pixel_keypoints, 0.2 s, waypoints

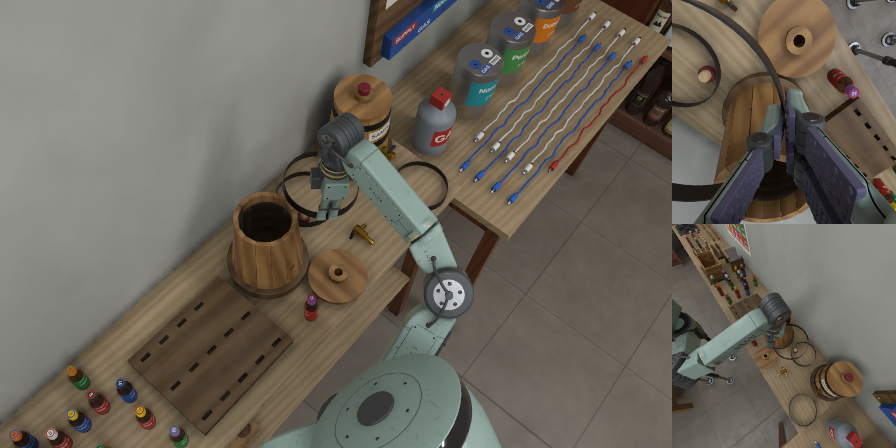R -20 -27 1476, -12 58 80, 14 81 -57, 1. Base. Camera 1496, 6 -50 -86

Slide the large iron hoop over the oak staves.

R468445479464492480465500482 B500500500
